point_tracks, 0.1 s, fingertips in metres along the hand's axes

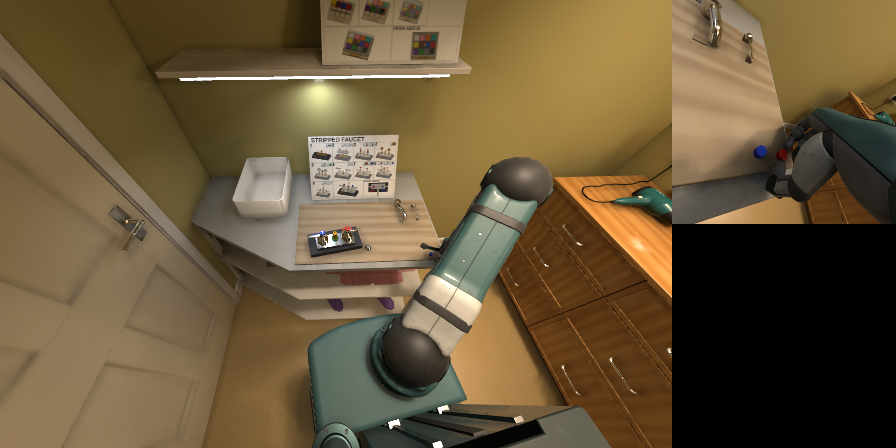R 433 135 937, 1 62 79, 61 -63 49, 13, tips 17 27 106, 17 66 107, 6 43 74. Base. Head -12 52. Camera 821, 0 -62 -78
0: (450.0, 239.0, 0.843)
1: (437.1, 257.9, 0.929)
2: (440.1, 252.4, 0.945)
3 thumb: (0.017, 0.027, 0.106)
4 index: (0.017, 0.066, 0.107)
5 middle: (0.006, 0.043, 0.074)
base: (0.000, 0.000, 0.000)
head: (-0.211, 0.900)

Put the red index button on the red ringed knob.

0: (449.6, 239.6, 0.845)
1: (437.0, 258.0, 0.933)
2: (439.4, 253.6, 0.946)
3 thumb: (0.018, 0.032, 0.106)
4 index: (0.017, 0.062, 0.108)
5 middle: (0.006, 0.043, 0.073)
